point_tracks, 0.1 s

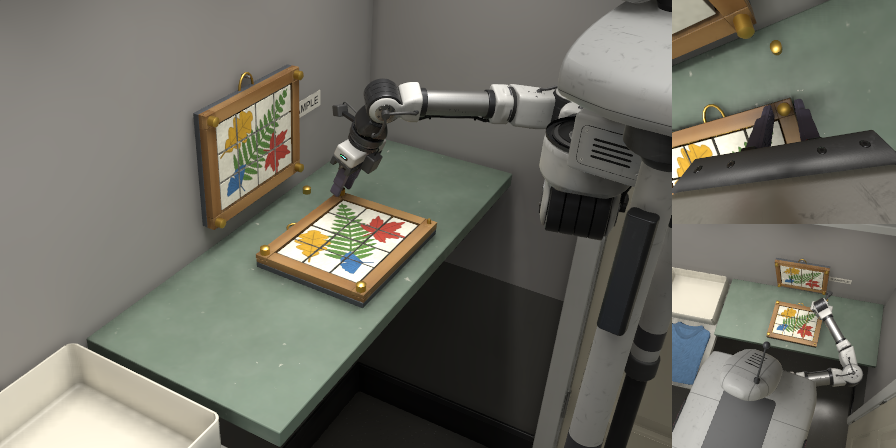R 13 -78 1598, -33 67 67, 59 -40 70, 30. Base. Camera 827, 2 -85 -53
0: (362.1, 141.4, 1.518)
1: (334.1, 189.3, 1.581)
2: (348.5, 180.3, 1.616)
base: (0.000, 0.000, 0.000)

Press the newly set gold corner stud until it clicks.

0: (359.7, 131.9, 1.512)
1: (334.0, 182.2, 1.573)
2: (348.5, 173.2, 1.607)
